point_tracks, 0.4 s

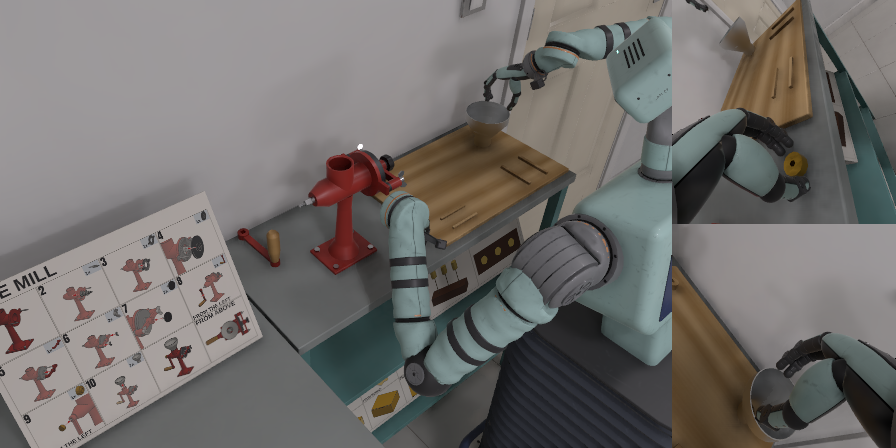R 392 -294 1500, -6 69 72, -75 -51 43, 44, tips 12 11 104, 20 68 105, 5 67 105. L 175 56 1353, 0 74 67, -36 62 -70, 35, tips 13 -16 104, 20 -64 105, 5 -64 105. Base. Camera 1779, 0 -75 -67
0: (511.9, 56.1, 1.414)
1: (510.1, 106.0, 1.487)
2: (487.3, 94.7, 1.514)
3: (0.012, 0.011, 0.104)
4: (0.020, 0.068, 0.105)
5: (0.005, 0.067, 0.105)
10: (420.9, 206.5, 1.273)
11: (412.5, 257.4, 1.334)
12: (419.4, 240.6, 1.372)
13: (0.013, -0.016, 0.104)
14: (0.020, -0.064, 0.105)
15: (0.005, -0.064, 0.105)
base: (0.000, 0.000, 0.000)

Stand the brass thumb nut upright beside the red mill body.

0: (511.8, 56.1, 1.414)
1: (510.1, 106.1, 1.487)
2: (487.2, 94.7, 1.514)
5: (0.005, 0.068, 0.105)
10: (420.6, 208.2, 1.276)
11: (411.9, 259.4, 1.335)
12: (419.2, 241.6, 1.376)
14: (0.020, -0.063, 0.105)
